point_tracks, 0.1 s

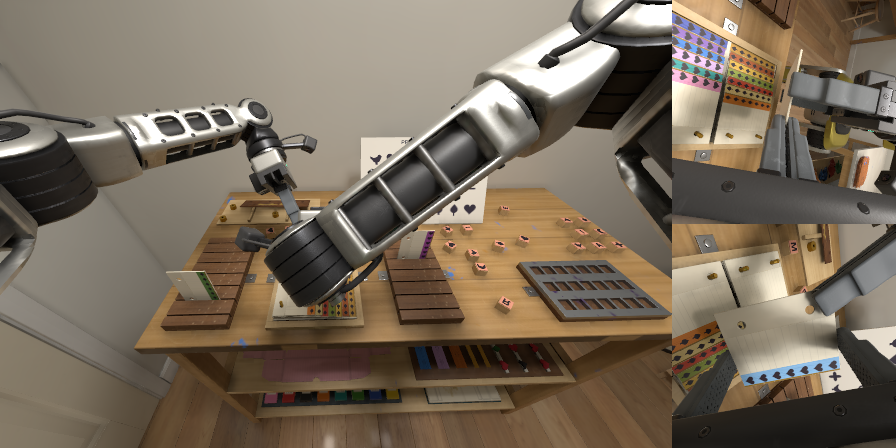R -28 43 406, -2 5 100, -1 -100 5, 99. L -70 -3 415, 42 91 -3, 2 -4 -100, 1. Base. Head -2 40. Camera 429, 0 -76 -65
0: (315.3, 252.2, 0.286)
1: (320.0, 280.0, 0.403)
2: (319.5, 214.0, 0.409)
10: (270.5, 163.0, 0.419)
11: (296.5, 220.8, 0.405)
12: (298.2, 221.4, 0.426)
base: (0.000, 0.000, 0.000)
head: (-0.035, 0.706)

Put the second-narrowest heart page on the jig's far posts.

0: (315.4, 252.5, 0.286)
1: (320.0, 277.9, 0.403)
2: (319.5, 216.5, 0.409)
10: (270.5, 163.0, 0.419)
11: (296.6, 220.8, 0.405)
12: (298.2, 221.4, 0.425)
